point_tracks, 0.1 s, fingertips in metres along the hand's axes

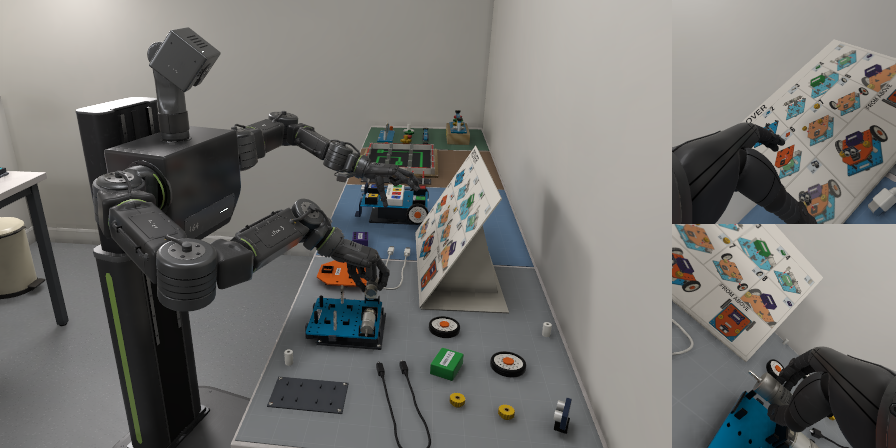R 74 128 1158, 28 91 32, 95 -20 -25, 20, tips 12 24 104, 20 56 105, 6 56 105, -9 35 47, -18 35 43. L 174 -78 1501, 55 82 16, -78 44 44, 81, tips 13 11 103, 20 -89 104, 5 -89 105, -9 -33 56, -18 -32 50. Base. Camera 645, -1 -92 -38
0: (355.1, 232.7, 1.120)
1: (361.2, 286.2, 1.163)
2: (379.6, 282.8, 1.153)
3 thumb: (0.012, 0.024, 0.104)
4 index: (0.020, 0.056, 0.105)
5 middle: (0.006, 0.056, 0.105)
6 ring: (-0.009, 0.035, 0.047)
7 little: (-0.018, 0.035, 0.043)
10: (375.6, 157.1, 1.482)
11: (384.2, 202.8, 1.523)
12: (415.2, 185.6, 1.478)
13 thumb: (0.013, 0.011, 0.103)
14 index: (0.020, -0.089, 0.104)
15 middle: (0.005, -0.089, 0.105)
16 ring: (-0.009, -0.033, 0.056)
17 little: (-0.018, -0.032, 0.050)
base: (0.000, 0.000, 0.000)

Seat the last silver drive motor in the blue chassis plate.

0: (354.7, 234.4, 1.122)
1: (364.6, 287.0, 1.164)
2: (376.2, 284.8, 1.157)
3 thumb: (0.014, 0.039, 0.099)
4 index: (0.019, 0.046, 0.102)
5 middle: (0.005, 0.048, 0.102)
7 little: (-0.018, 0.035, 0.042)
10: (375.4, 157.0, 1.481)
11: (384.1, 202.7, 1.522)
12: (415.1, 185.5, 1.478)
13 thumb: (0.013, 0.010, 0.103)
17 little: (-0.018, -0.032, 0.051)
